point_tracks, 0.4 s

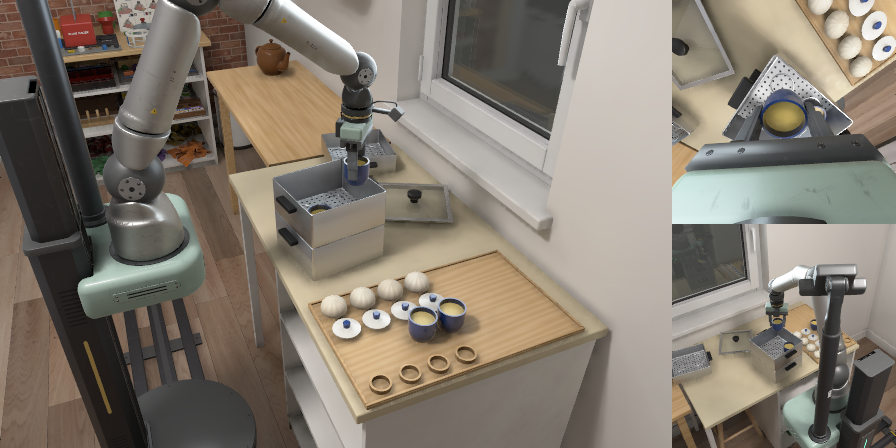R 46 -126 1281, 0 83 55, -27 53 -80, 58. Base. Camera 837, -1 -84 -55
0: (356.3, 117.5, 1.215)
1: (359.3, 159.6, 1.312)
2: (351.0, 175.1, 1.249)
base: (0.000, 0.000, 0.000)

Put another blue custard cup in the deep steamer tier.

0: (355.8, 121.3, 1.225)
1: (358.7, 163.3, 1.320)
2: (351.1, 177.8, 1.262)
